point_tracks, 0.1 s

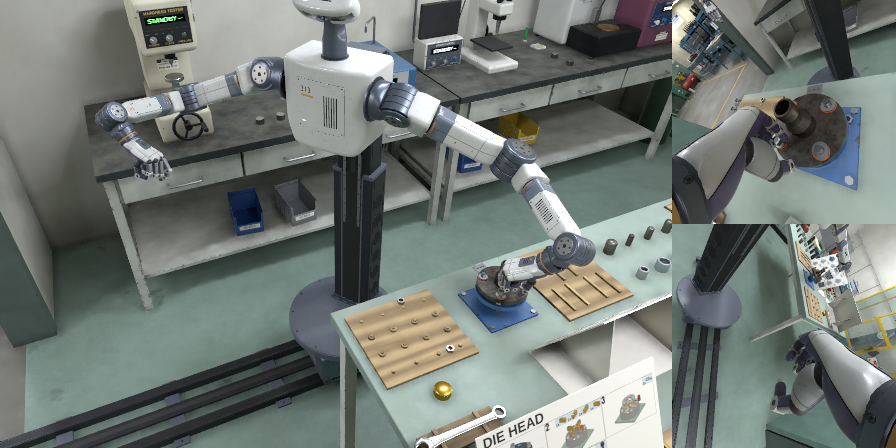R -563 -131 1624, -4 92 40, 98 11 -14, 22, tips 16 21 107, 17 72 108, 7 44 74, -10 40 66, -22 39 60. L 468 176 1395, 0 78 62, 90 27 -34, 16, tips 15 -26 124, 16 -69 125, 6 -44 74, -10 -40 66, -21 -39 59. Base. Camera 1906, -1 -79 -61
0: (148.6, 142.6, 1.577)
1: (146.1, 179.9, 1.627)
2: (158.8, 181.2, 1.621)
3: (0.016, 0.021, 0.107)
4: (0.017, 0.072, 0.108)
5: (0.007, 0.044, 0.074)
6: (-0.010, 0.040, 0.066)
7: (-0.022, 0.039, 0.060)
10: (521.6, 255.7, 1.321)
11: (518.6, 291.6, 1.389)
12: (504.9, 287.4, 1.401)
13: (0.015, -0.026, 0.124)
14: (0.016, -0.069, 0.125)
15: (0.006, -0.044, 0.074)
16: (-0.010, -0.040, 0.066)
17: (-0.021, -0.039, 0.059)
base: (0.000, 0.000, 0.000)

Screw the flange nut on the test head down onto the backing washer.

0: (148.5, 142.8, 1.576)
1: (146.0, 180.2, 1.627)
2: (158.7, 181.5, 1.621)
3: (0.016, 0.022, 0.107)
4: (0.017, 0.073, 0.108)
7: (-0.021, 0.039, 0.060)
10: (523.4, 259.3, 1.309)
11: (520.0, 295.5, 1.377)
12: (507.3, 291.7, 1.388)
13: (0.015, -0.026, 0.125)
14: (0.016, -0.063, 0.124)
17: (-0.022, -0.040, 0.058)
